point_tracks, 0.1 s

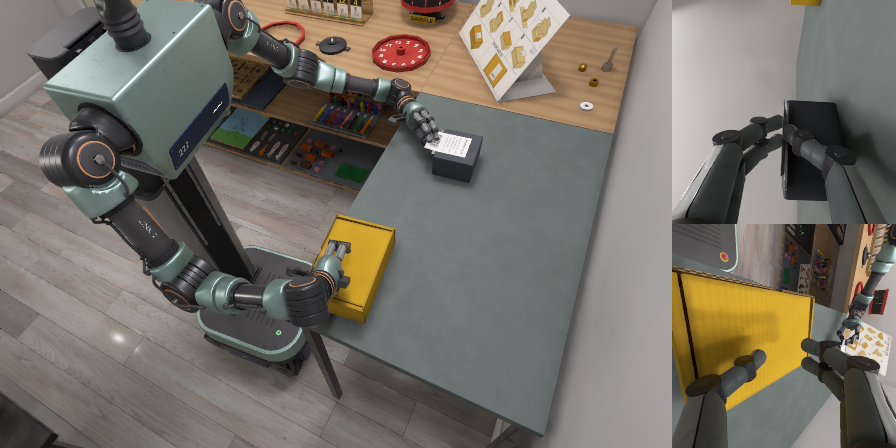R 11 85 951, 26 -21 94, 8 -97 -23, 38, tips 0 -28 146, 12 27 146, -12 27 146. L 273 -241 1211, 33 74 -58, 11 58 80, 0, tips 0 7 145, 12 -8 146, -12 -6 146. Base. Camera 1764, -11 -58 -81
0: (324.6, 278.3, 0.838)
1: (338.8, 272.9, 0.958)
2: (341.1, 248.4, 0.944)
3: (0.000, -0.028, 0.146)
4: (0.012, 0.027, 0.146)
5: (-0.012, 0.027, 0.146)
10: (412.5, 113.6, 1.281)
11: (430.5, 141.1, 1.219)
12: (431.0, 135.9, 1.203)
13: (0.000, 0.007, 0.145)
14: (0.012, -0.008, 0.146)
15: (-0.012, -0.006, 0.146)
base: (0.000, 0.000, 0.000)

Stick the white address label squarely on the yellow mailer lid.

0: (324.6, 278.1, 0.838)
1: (338.8, 272.7, 0.957)
2: (341.0, 248.4, 0.944)
4: (0.012, 0.027, 0.147)
5: (-0.012, 0.026, 0.147)
10: (412.5, 112.4, 1.278)
11: (430.6, 139.9, 1.216)
12: (431.0, 134.6, 1.200)
13: (0.000, -0.001, 0.142)
14: (0.012, -0.002, 0.143)
15: (-0.012, -0.001, 0.144)
